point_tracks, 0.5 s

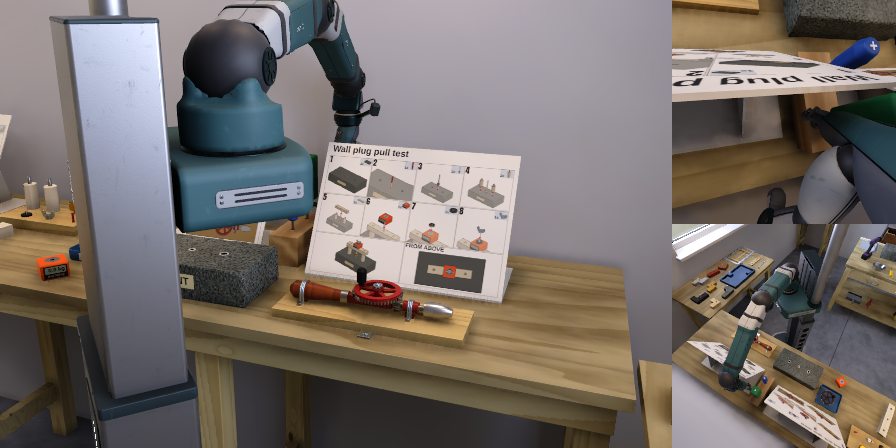R 66 -106 1554, 57 67 47, -75 66 -4, 96, tips 17 25 106, 26 144 97, 5 153 102. Base. Camera 557, 0 -95 -32
0: (333.7, 141.3, 1.498)
1: (381.0, 162.1, 1.556)
2: (344.6, 194.5, 1.552)
3: (0.017, 0.025, 0.106)
4: (0.026, 0.144, 0.097)
5: (0.005, 0.153, 0.102)
base: (0.000, 0.000, 0.000)

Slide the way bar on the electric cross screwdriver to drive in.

0: (331.7, 143.8, 1.498)
1: (378.9, 164.4, 1.557)
2: (342.7, 196.8, 1.552)
3: (0.018, 0.025, 0.106)
5: (0.005, 0.154, 0.101)
